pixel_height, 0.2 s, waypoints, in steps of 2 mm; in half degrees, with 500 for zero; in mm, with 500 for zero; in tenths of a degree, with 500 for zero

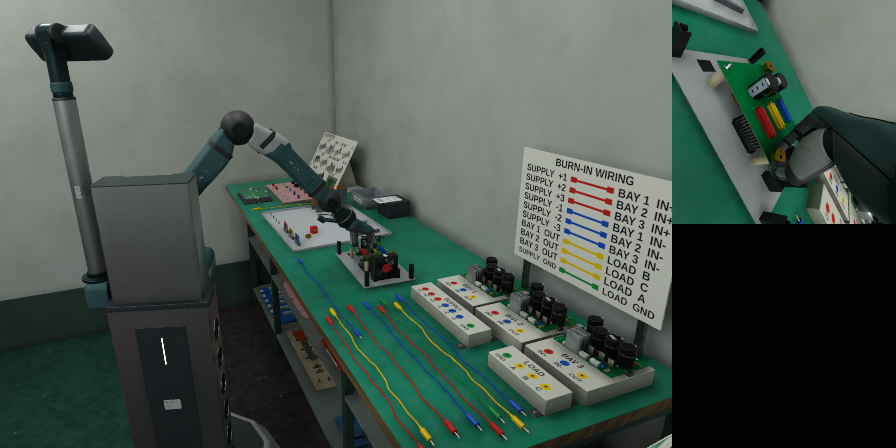R 81 650 1534, 14 97 -21, 84 0 55, 8, tips 15 31 124, 15 63 125, 7 43 71. Base. Camera 1527, -1 33 94, 100 3 0

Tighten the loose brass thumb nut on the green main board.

R365254439501501500492t502520493i503479492m500500497 B500500500
